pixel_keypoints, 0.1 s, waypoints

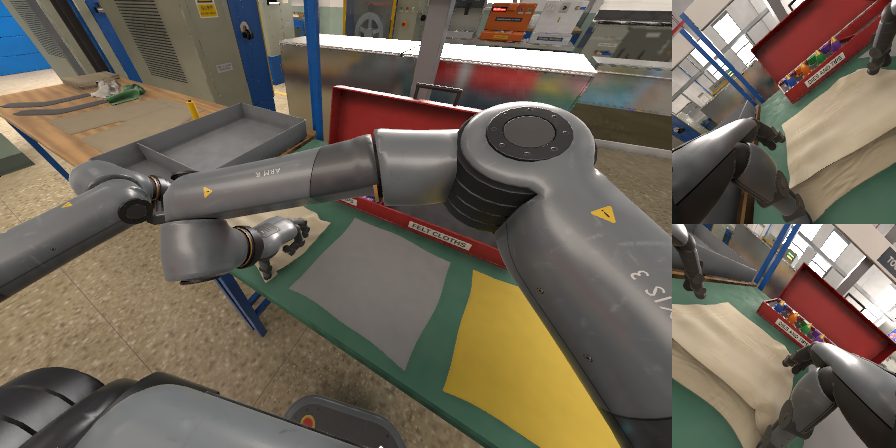R -113 60 491, 10 56 82, 52 -73 44, 96, tips 16 -13 122, 29 106 123, 6 107 125, -13 41 67. L -296 -25 574, 10 56 82, -50 74 -45, 96, tips 18 10 122, 29 -106 123, 6 -107 124, -13 -40 67. Base. Head 14 46. Camera 418, 0 -70 -72

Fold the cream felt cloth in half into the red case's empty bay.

R426496500430576501462513500t498492497i500500500m500500500r500500500 L354437504367512504399463503t499507497i500500500m500500500r500500500 B500500500 E502499
